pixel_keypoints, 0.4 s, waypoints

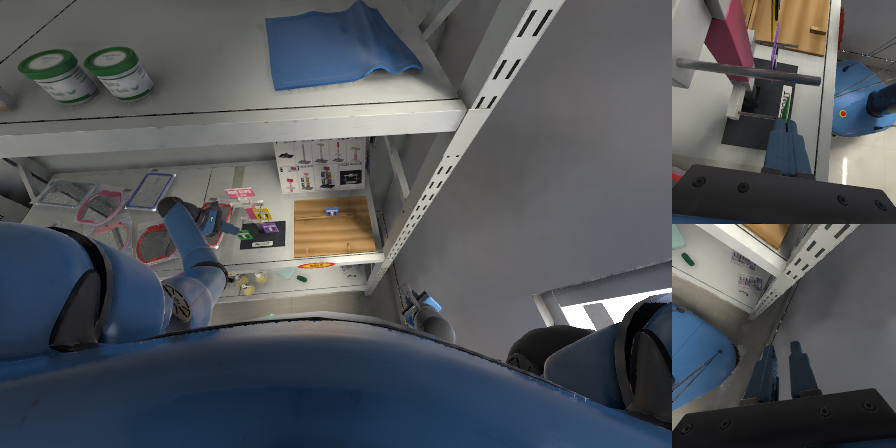R 251 242 735, 9 -4 100, 69 -72 -9, 18. L -399 27 885, 57 35 74, 9 88 -47, 1. Base. Camera 1709, 0 -48 -88

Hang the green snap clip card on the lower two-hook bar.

R586632500 L370483520399502521400499515 B500500500
